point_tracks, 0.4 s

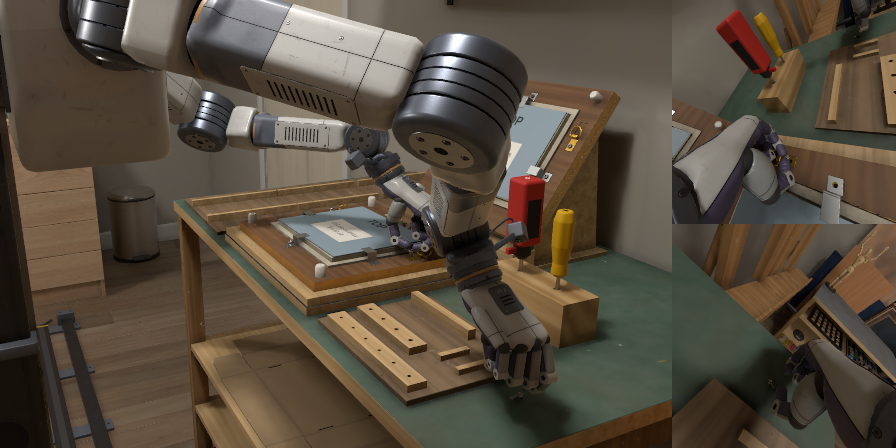R 227 208 897, 0 95 30, 57 25 -78, 9, tips 17 30 107, 18 64 108, 6 44 74, -10 40 66, -21 39 59. L 139 51 1268, -3 97 23, -92 -12 38, 0, tips 18 -35 106, 19 -54 108, 7 -43 72, -10 -40 64, -21 -39 57. Base. Camera 493, 0 -95 -30
0: (520.5, 299.7, 0.860)
1: (504.8, 381.5, 0.908)
2: (522.2, 391.3, 0.885)
3: (0.017, 0.030, 0.107)
4: (0.018, 0.064, 0.108)
5: (0.006, 0.044, 0.074)
6: (-0.010, 0.040, 0.066)
7: (-0.021, 0.039, 0.059)
10: (416.3, 185.6, 1.241)
11: (407.0, 250.5, 1.272)
12: (417.6, 252.0, 1.265)
13: (0.018, -0.035, 0.106)
14: (0.019, -0.054, 0.108)
15: (0.007, -0.043, 0.072)
16: (-0.010, -0.040, 0.064)
17: (-0.021, -0.039, 0.057)
base: (0.000, 0.000, 0.000)

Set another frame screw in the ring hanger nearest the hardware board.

0: (520.5, 299.7, 0.860)
1: (504.8, 381.5, 0.908)
2: (522.2, 391.2, 0.885)
3: (0.018, 0.030, 0.107)
5: (0.006, 0.043, 0.074)
6: (-0.010, 0.040, 0.065)
7: (-0.022, 0.039, 0.059)
10: (418.2, 186.4, 1.252)
11: (407.3, 251.8, 1.273)
12: (417.9, 253.3, 1.265)
13: (0.018, -0.036, 0.106)
14: (0.019, -0.052, 0.107)
17: (-0.021, -0.039, 0.058)
